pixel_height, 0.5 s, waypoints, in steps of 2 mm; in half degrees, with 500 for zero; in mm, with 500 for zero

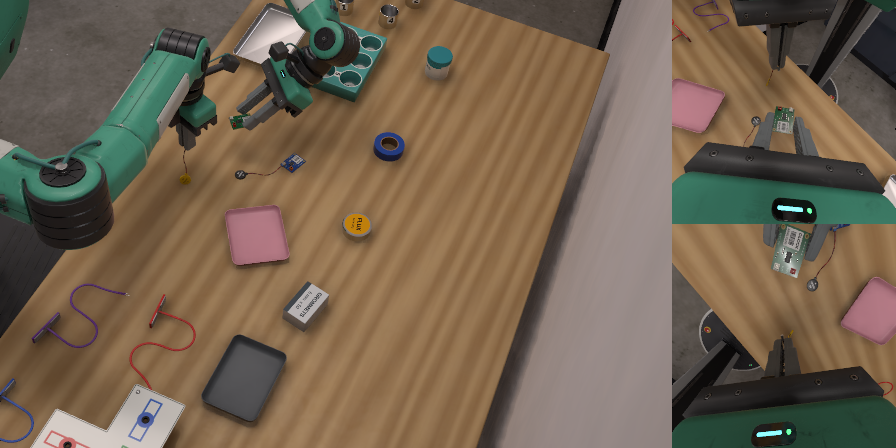R -151 1231 1070, 0 100 1, 73 0 -68, 3. L -48 1227 1135, -70 67 -25, -34 0 94, 29. Camera 2127, 7 80 59, 100 -9 0

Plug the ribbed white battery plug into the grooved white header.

R211132471500526501497 L245123470500473500486
